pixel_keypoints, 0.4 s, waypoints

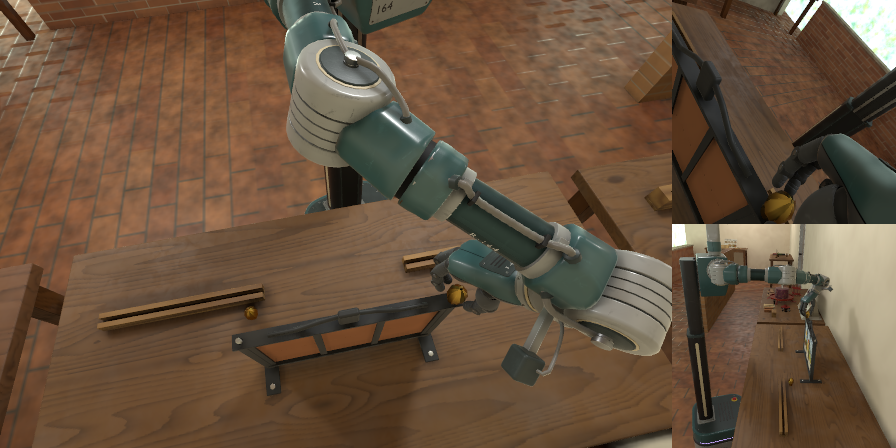R 181 104 510, 3 49 87, -64 -66 39, 32, tips 15 23 124, 24 70 125, 6 70 125, -10 40 66, -21 39 59. Base. Camera 775, -3 -50 -87

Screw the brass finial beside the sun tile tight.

R647554500629617503609586496t500501500i500491500m500491500r500500500l499500500 B500500500
